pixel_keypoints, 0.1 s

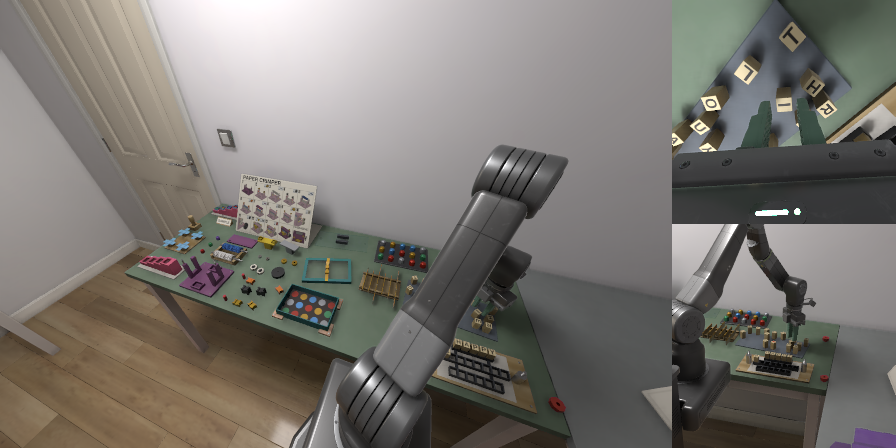R 492 286 762, 0 80 60, 42 54 -72, 27. Base. Camera 751, 0 -80 -60

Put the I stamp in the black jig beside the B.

R658591501637616501649633501 B500500500
